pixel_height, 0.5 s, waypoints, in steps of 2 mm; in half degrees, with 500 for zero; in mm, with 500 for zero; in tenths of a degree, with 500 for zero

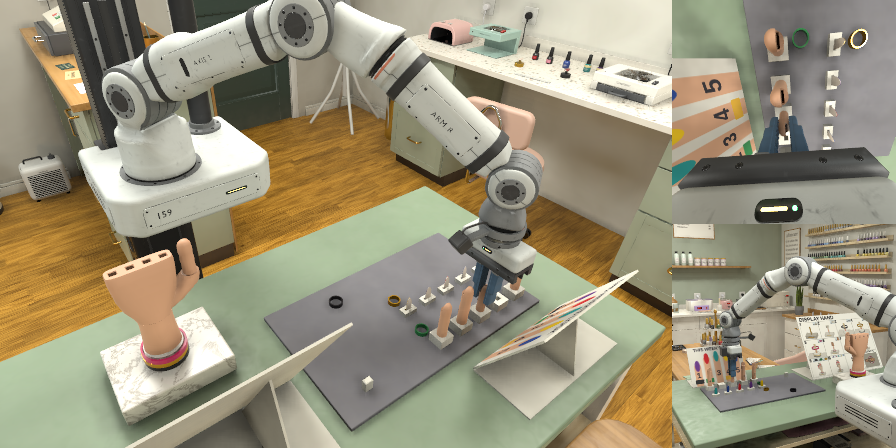R 256 555 574, 0 100 0, -58 0 81, 14. Base. Camera 1478, 0 58 81, 100 0 0

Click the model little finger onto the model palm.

R486253506500500500486 B500500500
